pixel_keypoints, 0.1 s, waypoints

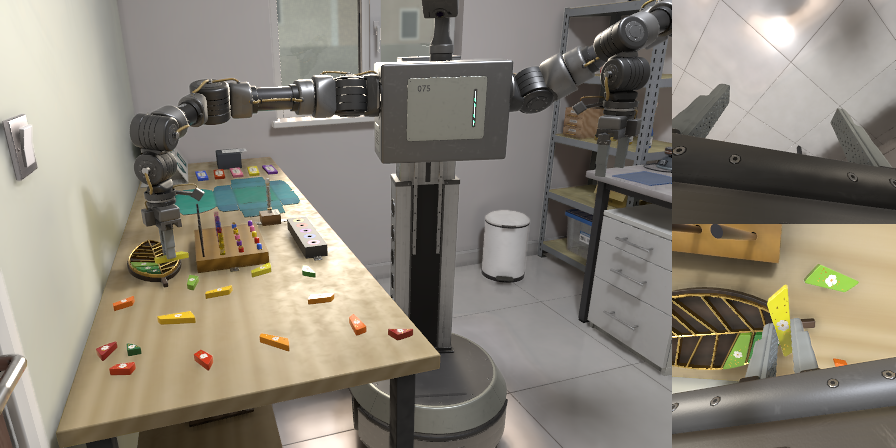R -399 67 1198, 3 94 33, 58 25 -78, 16. L 644 -134 1174, 3 94 33, 73 -24 64, 110. Base. Camera 515, -3 -94 -33

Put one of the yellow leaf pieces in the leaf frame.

R304467539313533534312537542 L780336500781407500761421500 B500500500
